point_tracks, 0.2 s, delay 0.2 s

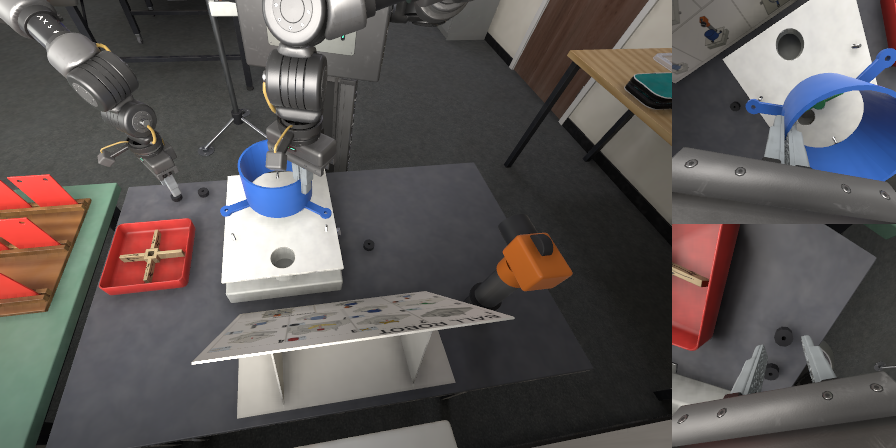R -430 -100 797, -4 58 81, -73 -58 37, 45. L -62 -74 588, -5 58 81, -84 -47 29, 2. Base. Camera 667, 5 -58 -81
0: (148.2, 148.6, 0.699)
1: (175.8, 191.3, 0.785)
2: (162.7, 178.0, 0.809)
10: (299.8, 132.7, 0.491)
11: (298.0, 181.8, 0.592)
12: (307.3, 186.8, 0.585)
base: (0.000, 0.000, 0.000)

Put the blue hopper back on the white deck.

0: (149.5, 150.7, 0.704)
1: (176.6, 193.0, 0.790)
2: (163.6, 179.7, 0.814)
10: (300.5, 151.1, 0.521)
11: (298.8, 195.5, 0.621)
12: (307.6, 199.0, 0.616)
